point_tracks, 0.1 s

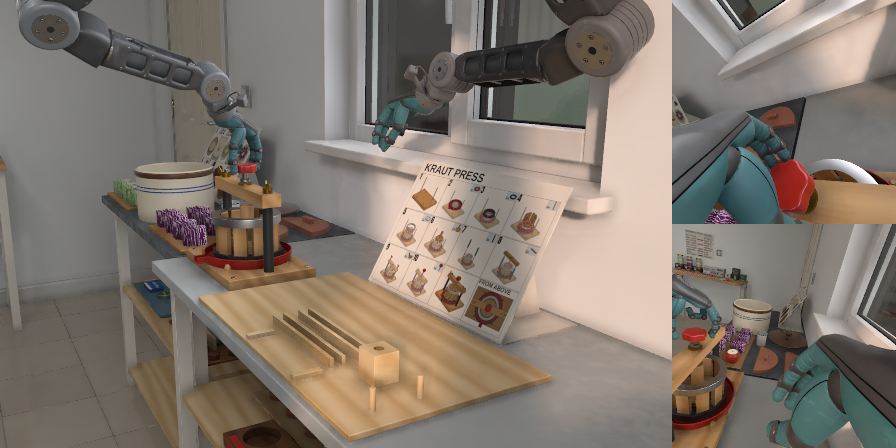R 100 -175 1448, -45 86 25, -28 -40 87, 20, tips 15 29 124, 23 64 125, 6 64 126, -10 40 66. L -214 -134 1568, -1 97 23, -43 20 -88, 65, tips 15 -6 124, 24 -86 125, 6 -86 125, -10 -41 66. Base. Camera 466, 0 -97 -22
0: (408.0, 91.0, 1.417)
1: (384.7, 144.4, 1.430)
2: (378.4, 138.9, 1.465)
3: (0.015, 0.029, 0.124)
4: (0.023, 0.064, 0.125)
5: (0.006, 0.064, 0.126)
6: (-0.010, 0.040, 0.066)
10: (242.2, 113.5, 1.540)
11: (232.9, 167.9, 1.531)
12: (253.1, 163.2, 1.605)
13: (0.015, -0.006, 0.124)
14: (0.024, -0.086, 0.125)
15: (0.006, -0.086, 0.125)
16: (-0.010, -0.041, 0.066)
base: (0.000, 0.000, 0.000)

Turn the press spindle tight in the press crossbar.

4: (0.024, 0.063, 0.125)
5: (0.006, 0.065, 0.126)
10: (240.2, 113.0, 1.543)
11: (230.9, 167.3, 1.533)
12: (251.1, 162.7, 1.608)
13: (0.015, -0.007, 0.124)
15: (0.006, -0.087, 0.126)
16: (-0.010, -0.041, 0.065)
